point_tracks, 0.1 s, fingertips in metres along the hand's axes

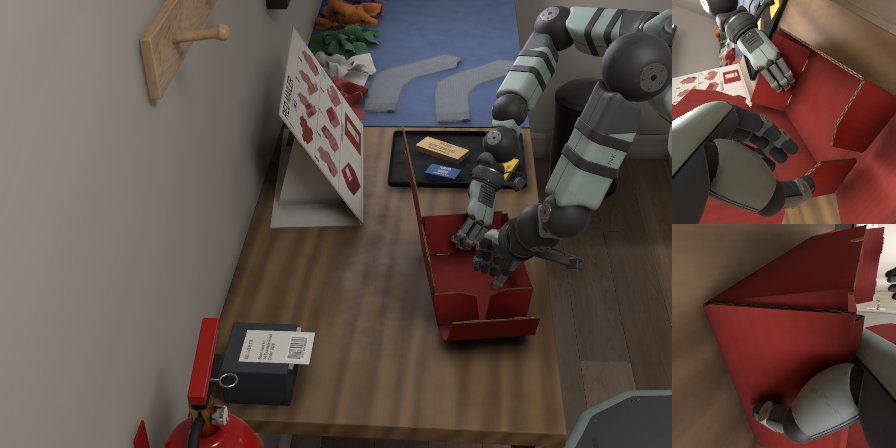R 244 32 1835, -53 72 45, 4 55 -83, 21, tips 12 22 104, 17 56 105, 4 55 105, -11 52 102. L 262 89 1572, -26 79 56, 5 59 -81, 23, tips 13 -23 104, 17 -58 105, 3 -60 105, -11 -61 102. Base. Camera 1105, -5 -82 -57
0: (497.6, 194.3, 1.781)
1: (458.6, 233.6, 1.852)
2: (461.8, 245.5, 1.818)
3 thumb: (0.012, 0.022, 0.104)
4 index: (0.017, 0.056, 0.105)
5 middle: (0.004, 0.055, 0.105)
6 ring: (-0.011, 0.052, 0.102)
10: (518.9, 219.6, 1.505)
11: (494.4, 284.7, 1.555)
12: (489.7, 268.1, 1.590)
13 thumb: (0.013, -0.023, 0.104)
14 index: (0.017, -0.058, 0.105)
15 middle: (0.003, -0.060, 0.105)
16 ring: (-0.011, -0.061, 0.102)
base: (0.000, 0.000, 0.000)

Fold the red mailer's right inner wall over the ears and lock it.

0: (497.5, 198.1, 1.789)
1: (459.2, 239.4, 1.854)
2: (461.3, 246.8, 1.832)
3 thumb: (0.014, 0.036, 0.099)
4 index: (0.017, 0.049, 0.103)
5 middle: (0.004, 0.050, 0.103)
6 ring: (-0.011, 0.050, 0.101)
10: (522.8, 220.4, 1.545)
11: (490.1, 283.8, 1.584)
12: (484.7, 265.9, 1.625)
13 thumb: (0.013, -0.018, 0.104)
14 index: (0.017, -0.061, 0.105)
